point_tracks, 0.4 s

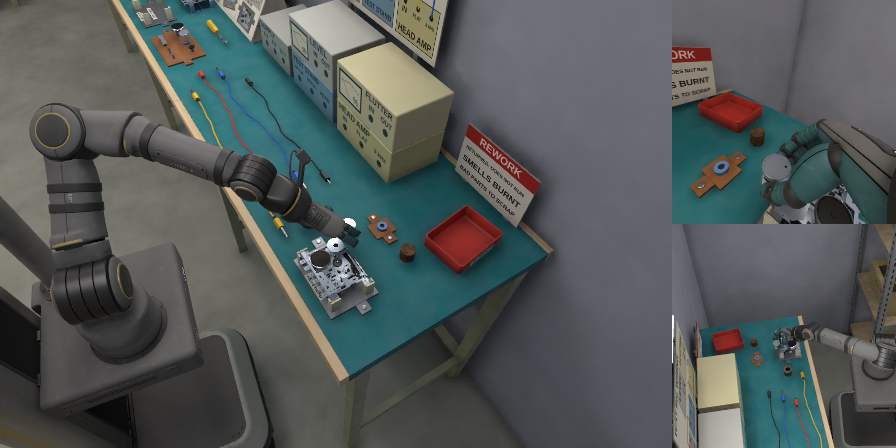R 23 10 841, 42 18 89, 68 58 -44, 25, tips 13 18 105, 18 56 105, 3 56 105. Base. Camera 757, 0 -60 -80
0: (318.3, 215.7, 0.734)
1: (338.7, 221.2, 0.851)
2: (355.0, 234.9, 0.831)
3: (0.013, 0.018, 0.105)
4: (0.018, 0.056, 0.105)
5: (0.003, 0.056, 0.105)
base: (0.000, 0.000, 0.000)

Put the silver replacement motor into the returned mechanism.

0: (305.1, 224.4, 0.727)
1: (329.7, 231.7, 0.840)
2: (340.5, 241.0, 0.827)
3: (0.013, 0.028, 0.103)
4: (0.017, 0.049, 0.104)
5: (0.004, 0.052, 0.104)
